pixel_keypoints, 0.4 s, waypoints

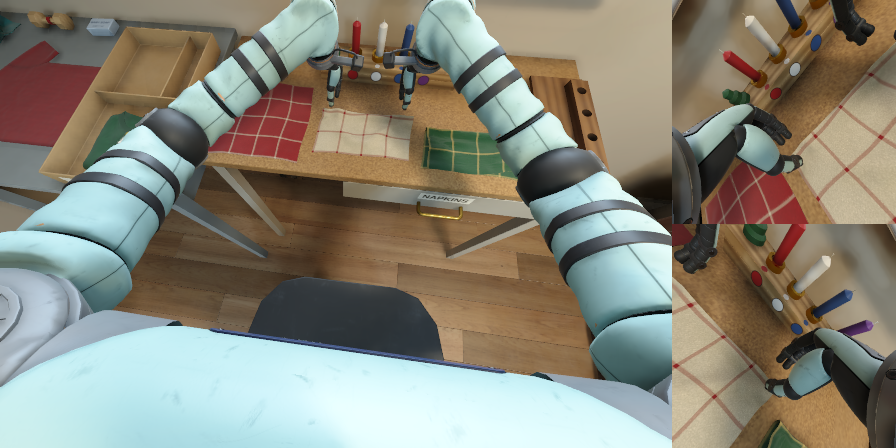R 163 -295 562, 1 53 85, 8 -84 53, 26, tips 13 20 104, 18 59 105, 3 59 105. L -7 -306 572, -2 52 85, -21 83 -52, 27, tips 13 -20 104, 18 -59 105, 3 -59 105. Base. Head 7 59. Camera 1261, -3 -31 -95

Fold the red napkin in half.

R587193422572304431570286441t500500500i500500500m500500500 L497192424493299436498283439t500501500i500500500m500500500 B500501500
